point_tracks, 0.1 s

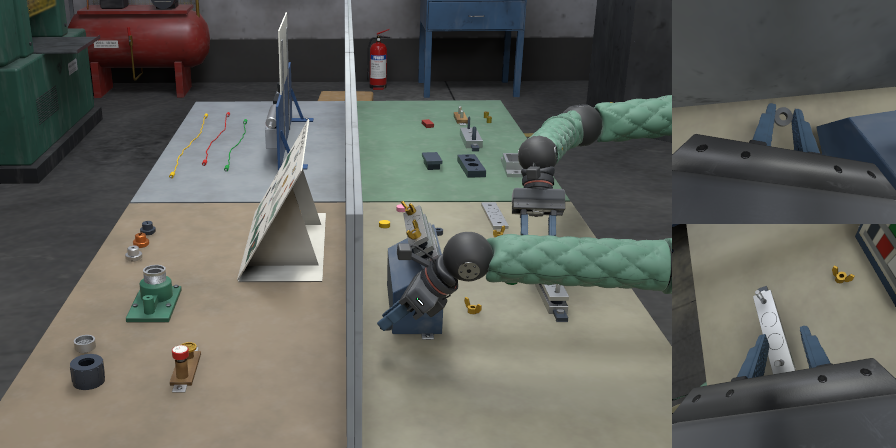R 439 43 1867, -7 95 -31, -99 -3 12, 45. L 97 179 1617, -65 58 48, 33 -36 87, 24. Camera 1730, -1 -93 -38
0: (537.1, 190.9, 1.904)
1: (552.5, 243.1, 1.863)
2: (522.1, 242.0, 1.871)
10: (431.8, 283.0, 1.559)
11: (389.9, 312.9, 1.636)
12: (383.4, 323.4, 1.598)

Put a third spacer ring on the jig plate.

0: (524.8, 181.6, 1.946)
1: (535.0, 232.8, 1.901)
2: (505.3, 230.3, 1.916)
10: (445.7, 256.9, 1.549)
11: (401.1, 290.5, 1.617)
12: (397.5, 297.9, 1.589)
